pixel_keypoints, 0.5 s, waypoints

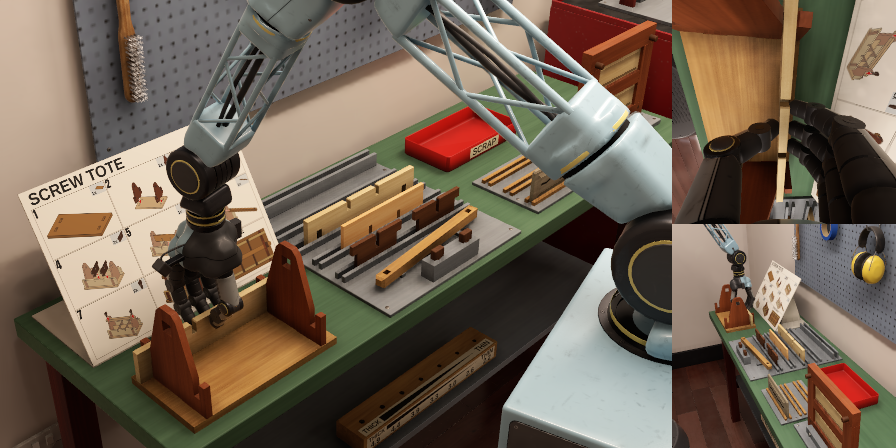R -204 141 1625, -3 82 57, -71 -43 57, 7, tips 0 -17 175, 30 14 178, 0 14 178, -30 14 178. Camera 1043, 0 -84 -54

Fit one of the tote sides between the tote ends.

R371531497383631493365611500t500489500i500510500m500510500r500510500
